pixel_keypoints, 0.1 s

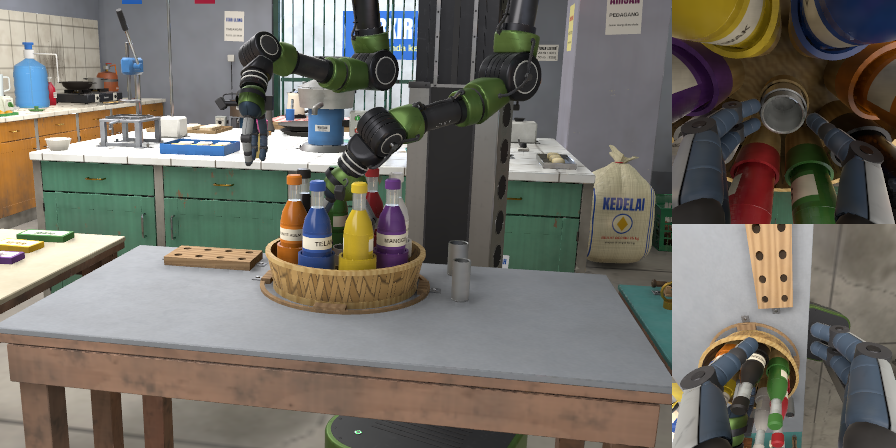R -184 -151 1552, -1 97 23, 14 -23 96, 58, tips 0 -38 145, 12 37 146, -12 37 147. L 18 34 1426, -1 97 23, -97 -6 25, 51, tips 0 34 146, 12 -34 147, -12 -34 147. Base. Camera 1210, 1 -97 -23

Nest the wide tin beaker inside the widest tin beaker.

R421306497418391494426384499t500500500i500500500m500500500 L508401492487487494529491491t500509500i500492500m500491500 B500500500
